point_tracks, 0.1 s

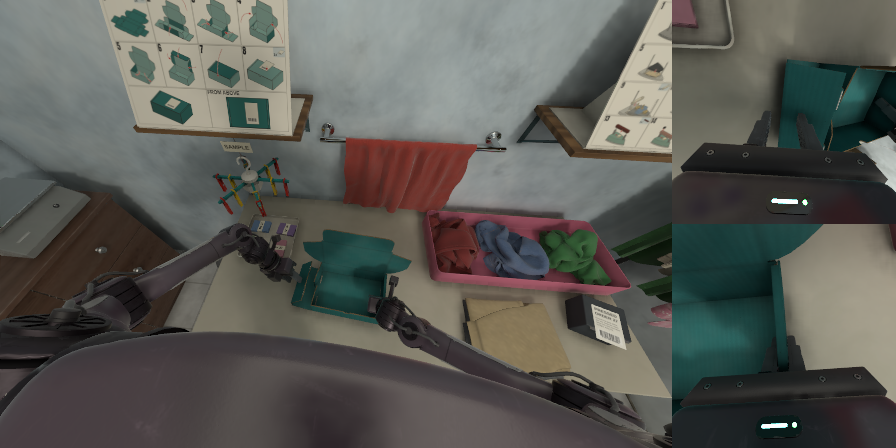R 166 276 808, 9 15 98, 98 16 -11, 9. L -155 202 823, 42 59 69, 89 -11 -44, 37. Base. Head 10 55. Camera 849, 0 -57 -82
0: (385.3, 306.9, 0.689)
1: (376.9, 298.9, 0.809)
2: (385.1, 300.5, 0.806)
10: (272.7, 263.0, 0.740)
11: (299.0, 278.1, 0.810)
12: (286.6, 278.1, 0.835)
base: (0.000, 0.000, 0.000)
head: (0.173, 0.961)

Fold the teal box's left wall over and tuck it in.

0: (384.8, 307.1, 0.690)
1: (376.6, 299.1, 0.810)
2: (384.0, 300.6, 0.807)
10: (274.3, 263.7, 0.724)
11: (303.1, 277.5, 0.794)
12: (288.0, 277.8, 0.825)
head: (0.172, 0.961)
